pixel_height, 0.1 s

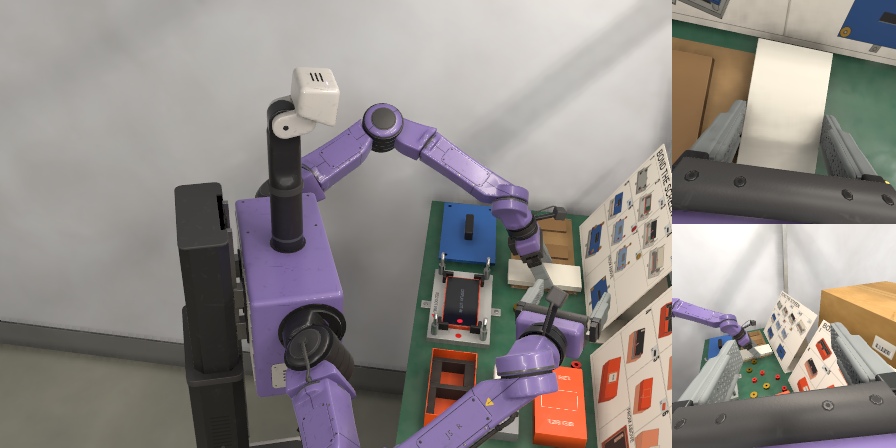R 369 903 1041, 50 7 87, 86 -15 -48, 94. L 489 1298 1587, 48 87 -8, -17 0 -99, 78. Base. Camera 1325, 0 59 81, 100 0 0

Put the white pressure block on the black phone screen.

R570296422 L546259061500500500490 B500500500
